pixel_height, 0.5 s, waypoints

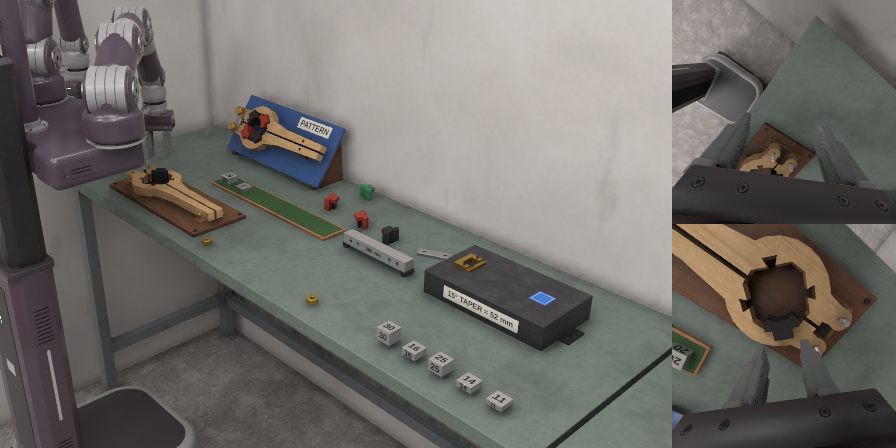R -510 857 2213, 1 100 -1, -100 1 4, 38. L -730 775 2259, 0 100 -1, 38 1 93, 76. Base. Camera 961, 0 44 90, 100 0 0

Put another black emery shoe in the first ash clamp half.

R158151104500500500500 L083119186500501500500 B510476483
